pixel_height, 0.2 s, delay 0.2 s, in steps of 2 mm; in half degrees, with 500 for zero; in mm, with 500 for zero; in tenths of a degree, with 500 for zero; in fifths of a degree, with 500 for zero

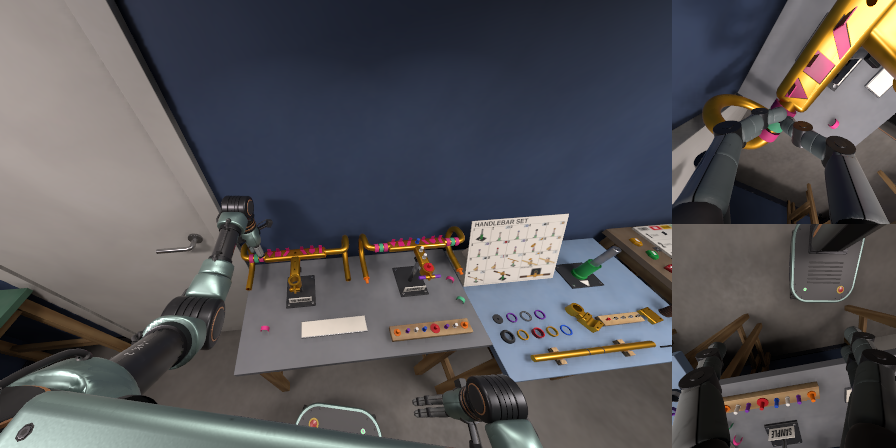R 283 750 46, -2 100 -1, -100 -2 5, 126, tips 0 -75 146, 12 74 147, -12 74 147. L -284 675 482, 0 100 1, 61 1 -79, 6, tips 0 5 143, 12 -5 144, -12 -33 147. Base. Head 6 47. Camera 1694, 0 73 68, 100 0 0

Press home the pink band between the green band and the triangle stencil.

R445408472500500500500i500500500m500500500 L259257498499500500502t500505506i500504501m500500500 B500500500
